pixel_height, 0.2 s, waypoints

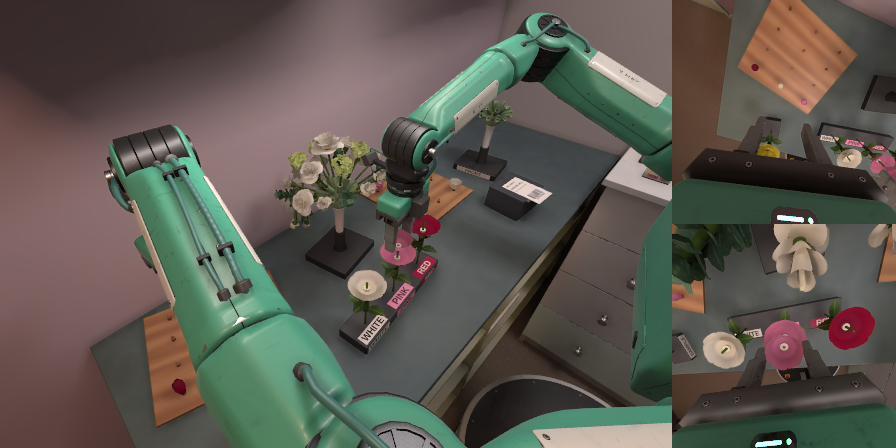R 113 485 516, 0 100 0, 64 0 77, 52. L -205 404 338, 0 100 1, 61 -1 79, 53. Base. Camera 687, -2 65 76, 100 3 0

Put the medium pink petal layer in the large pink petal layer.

R398235203500500500497 L207282284500500500500 B500500500
